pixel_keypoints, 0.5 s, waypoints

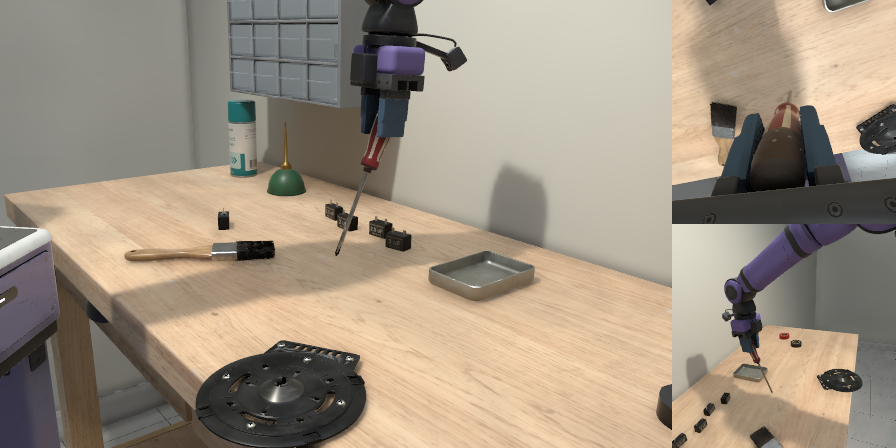R 63 -131 851, -6 96 26, 52 25 -82, 27. Camera 331, 1 -96 -29

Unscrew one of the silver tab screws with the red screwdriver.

R485221437507351465522357473
